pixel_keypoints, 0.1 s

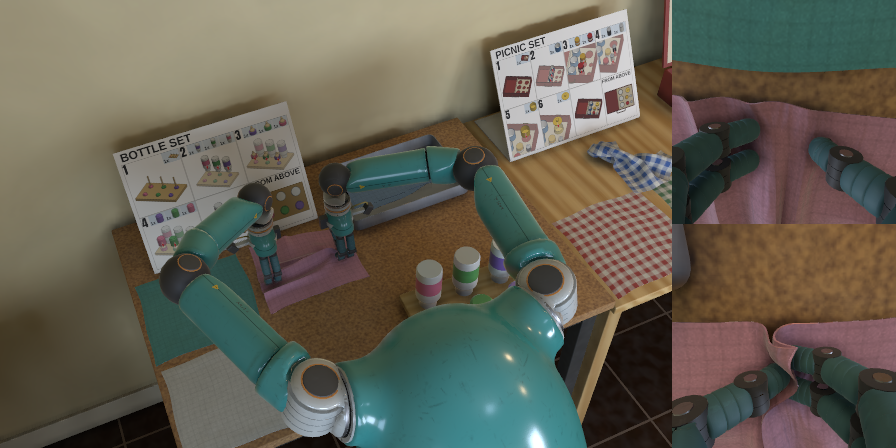R 13 63 1844, 6 68 73, 38 66 -65, 0, tips 0 -5 140, 12 7 144, -12 5 145. L -158 108 1813, 6 68 73, -35 -67 66, 32, tips 0 25 145, 12 -24 146, -12 -24 146. Base. Camera 1405, -6 -68 -73

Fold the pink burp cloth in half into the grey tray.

R501487502503534502506542502t500520488i500483492m500478489 L425518502429556503436582500t500501500i500498501m500498501
